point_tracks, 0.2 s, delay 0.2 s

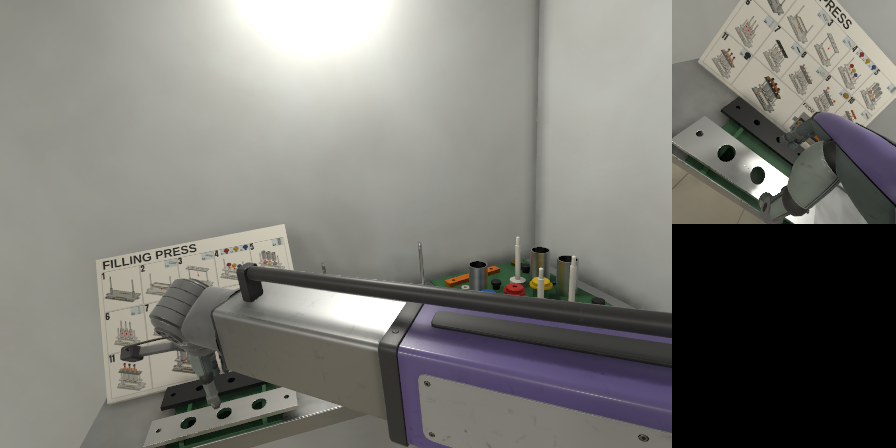R -205 275 642, 14 95 29, -20 -26 94, 70, tips 15 5 122, 24 89 123, 6 91 123, -8 31 79, -18 32 70. Base. Camera 1366, -14 -95 -29
0: (200.0, 321.6, 0.607)
1: (214.2, 400.1, 0.600)
2: (219.4, 365.2, 0.685)
3: (0.015, 0.005, 0.122)
4: (0.024, 0.089, 0.123)
5: (0.006, 0.091, 0.123)
6: (-0.008, 0.031, 0.079)
7: (-0.018, 0.032, 0.070)
base: (0.000, 0.000, 0.000)

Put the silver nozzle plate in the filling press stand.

0: (202.7, 338.0, 0.614)
1: (217.0, 415.7, 0.606)
2: (221.8, 379.3, 0.691)
4: (0.024, 0.090, 0.123)
6: (-0.008, 0.031, 0.078)
7: (-0.018, 0.032, 0.071)
